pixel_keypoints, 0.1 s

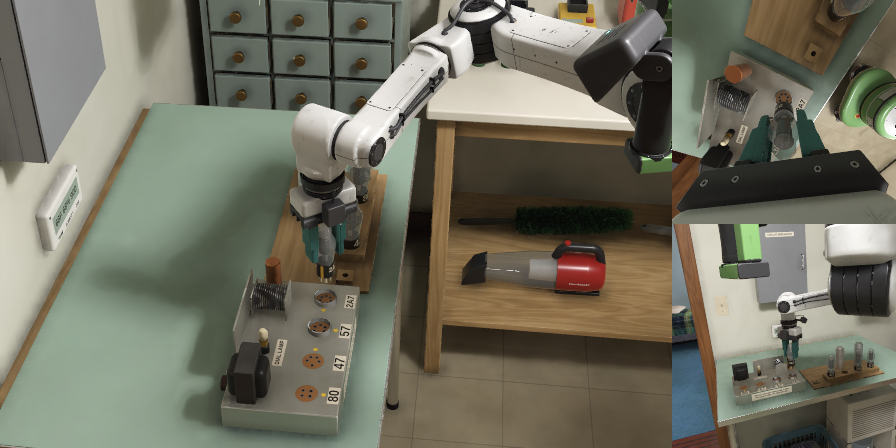R -19 40 1760, 2 79 61, 88 -30 36, 36. Base. Camera 1270, -1 -79 -61

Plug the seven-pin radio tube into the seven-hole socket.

R486462506483553509493546503 B500500500
